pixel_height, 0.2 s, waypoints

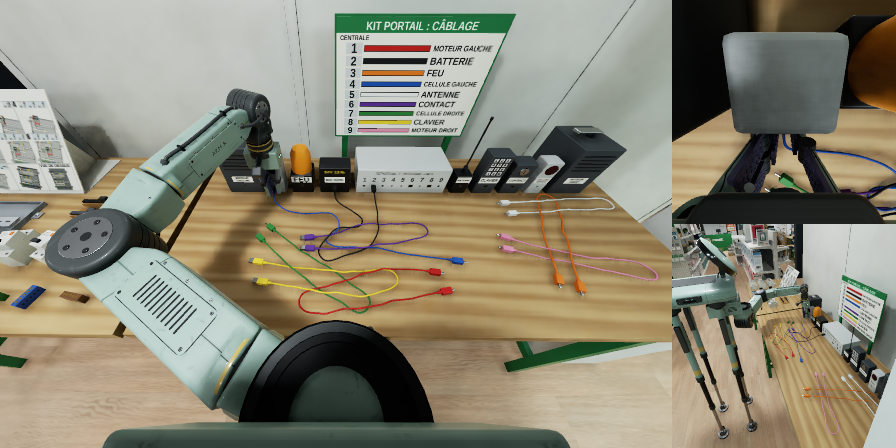R -192 461 528, 0 100 7, 100 0 -1, 14. Base. Head 0 50. Camera 510, 0 77 64, 100 0 0

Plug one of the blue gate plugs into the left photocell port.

R274185049502500500486 B500500500
